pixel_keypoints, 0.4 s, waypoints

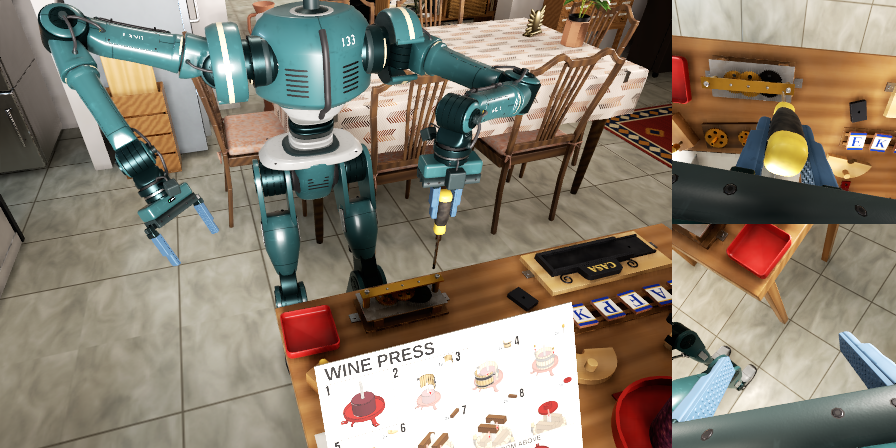R -304 42 993, 46 83 33, -48 54 -69, 110. L 216 -28 935, 2 80 60, 99 -9 10, 29. Base. Camera 816, -1 -79 -61

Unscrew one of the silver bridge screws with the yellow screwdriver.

R326457500 L617402503614482496603478509 B500500500
